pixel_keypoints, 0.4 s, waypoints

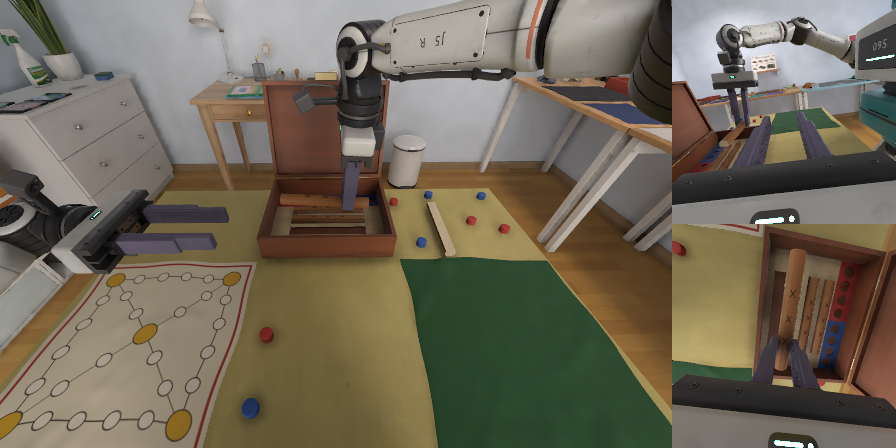R 24 -51 520, -6 69 72, -1 -73 69, 22. L -178 5 363, 100 -1 0, 1 67 -74, 45. Base. Head 0 42. Camera 432, 0 -74 -67

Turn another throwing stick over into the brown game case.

R512421612510492612510482580 B500500500
